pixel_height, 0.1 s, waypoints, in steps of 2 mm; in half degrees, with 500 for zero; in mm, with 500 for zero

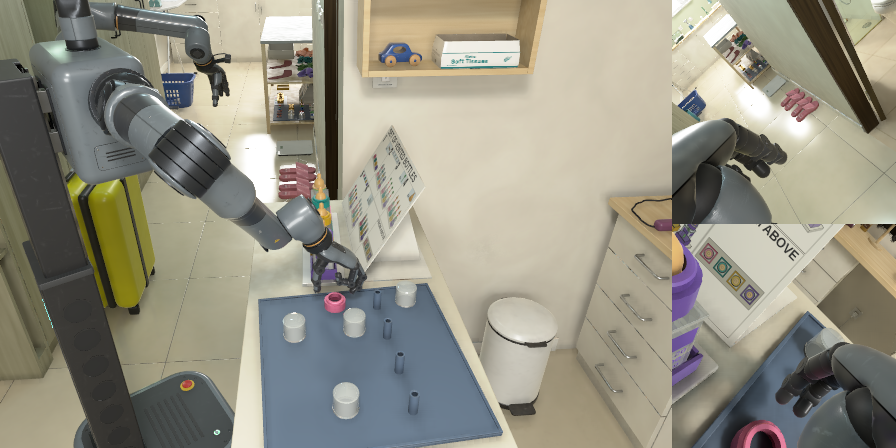R -1 722 945, -12 99 -3, 96 13 25, 65, tips 17 6 123, 27 87 125, 6 87 124, -13 40 66. L -393 509 1706, 0 100 0, -6 0 -100, 96, tips 17 13 122, 29 -106 123, 6 -107 125, -18 -107 121. Camera 1627, 0 51 86, 100 0 0

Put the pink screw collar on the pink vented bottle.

R334290445500500500490t500506500i500495500m500495500r500500499 L218097559500500500500
